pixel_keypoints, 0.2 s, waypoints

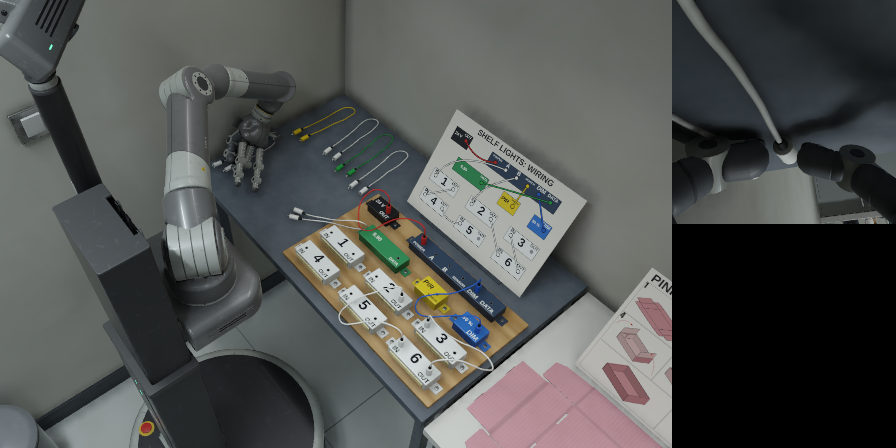R -314 -174 1922, -53 77 34, 42 59 -69, 17, tips 0 -22 158, 30 125 157, 0 19 160, -30 125 157. Base. Camera 2187, 0 -64 -76

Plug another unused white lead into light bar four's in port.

R415363500394409499397416502t500504500i500500500m500495500r500500500 B500500500
